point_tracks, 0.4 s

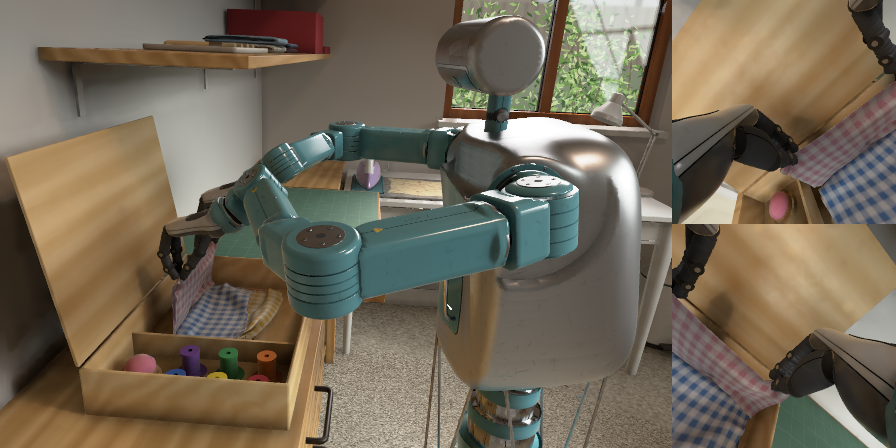R -269 25 1077, -30 90 32, -95 -31 -4, 0, tips 13 37 125, 24 46 124, 9 50 126. L -280 84 903, -30 90 33, 95 31 4, 0, tips 16 -39 125, 25 -51 126, 8 -52 126. Base. Camera 532, 4 -95 -32
0: (222.0, 182.9, 1.038)
1: (213.6, 236.3, 1.077)
2: (204.6, 233.4, 1.076)
3: (0.013, 0.037, 0.125)
4: (0.024, 0.046, 0.124)
5: (0.009, 0.050, 0.126)
10: (192.5, 209.5, 0.864)
11: (183.9, 271.9, 0.904)
12: (173.1, 268.5, 0.903)
13: (0.016, -0.039, 0.125)
14: (0.025, -0.051, 0.126)
15: (0.008, -0.052, 0.126)
base: (0.000, 0.000, 0.000)

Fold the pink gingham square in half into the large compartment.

0: (232.7, 195.2, 1.045)
1: (224.2, 247.7, 1.085)
2: (215.2, 244.9, 1.084)
3: (0.017, 0.058, 0.118)
4: (0.021, 0.039, 0.121)
5: (0.006, 0.040, 0.121)
10: (205.6, 223.8, 0.871)
11: (196.7, 285.1, 0.911)
12: (186.0, 281.8, 0.910)
13: (0.017, -0.059, 0.118)
14: (0.021, -0.040, 0.122)
15: (0.006, -0.042, 0.121)
